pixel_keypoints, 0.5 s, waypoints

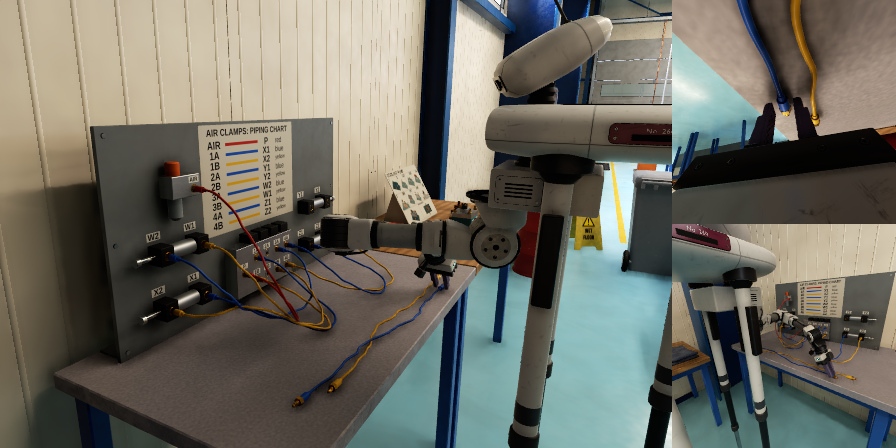R 344 196 1533, 27 74 61, -83 -14 54, 26. Base. Camera 1443, 1 -97 -24

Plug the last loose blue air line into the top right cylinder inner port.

R598552501
